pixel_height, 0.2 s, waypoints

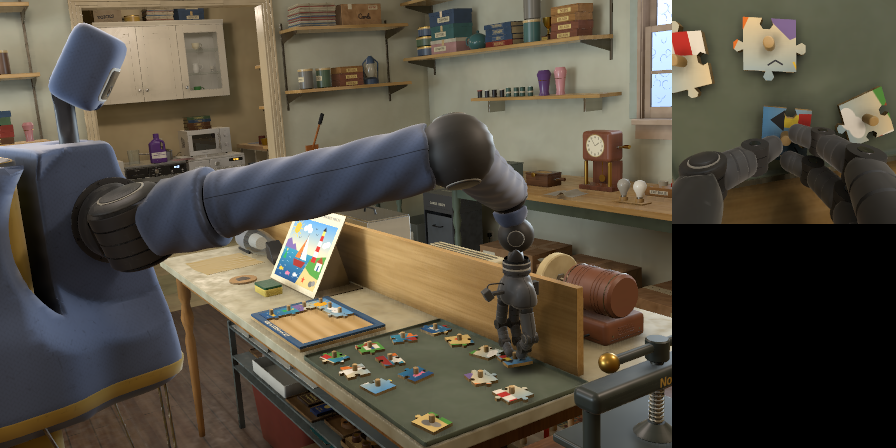R 362 607 1453, 0 100 2, -25 -2 97, 1, tips 0 -13 176, 15 14 178, -15 7 176. Base. Camera 656, -2 20 98, 100 8 0

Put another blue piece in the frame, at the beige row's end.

R517344058500500500499t500502499i500496498m500500500 B500500500
